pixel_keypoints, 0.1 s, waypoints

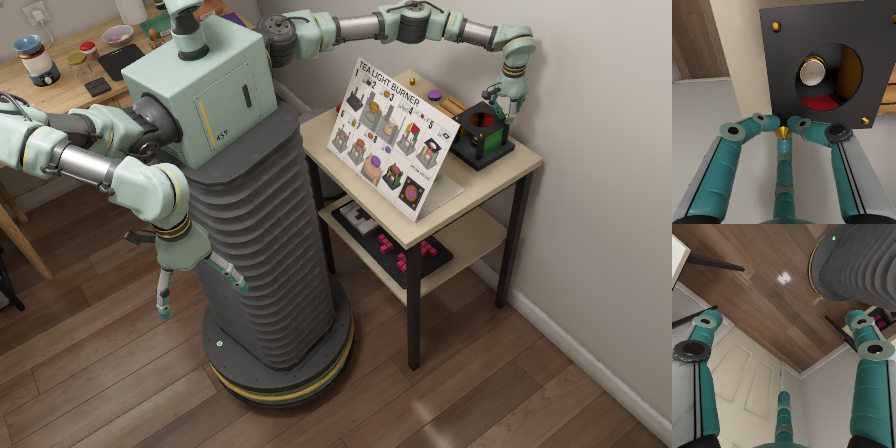R -248 105 1066, 10 65 75, 65 -61 45, 142, tips 0 -82 147, 71 41 147, -71 41 147. L 491 -309 1682, 10 66 75, -87 -31 39, 12, tips 0 13 145, 12 -7 146, -14 -7 146. Base. Camera 1235, -10 -65 -75

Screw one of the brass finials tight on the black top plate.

R344523500329630500396543500 L674285499666331503671344495t500477485i469516476m531516476 B500500500
